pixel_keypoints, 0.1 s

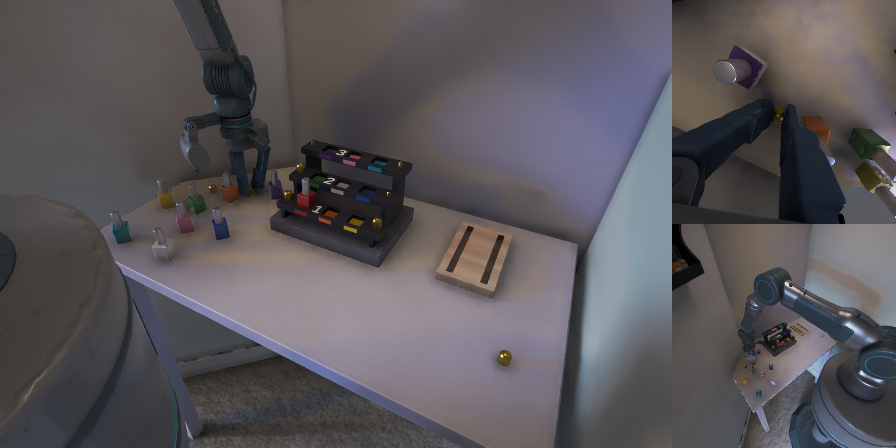R -200 -78 891, 1 81 59, -83 34 -45, 14. Camera 475, -1 -81 -59

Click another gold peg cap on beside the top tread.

R403372500415445497407449504
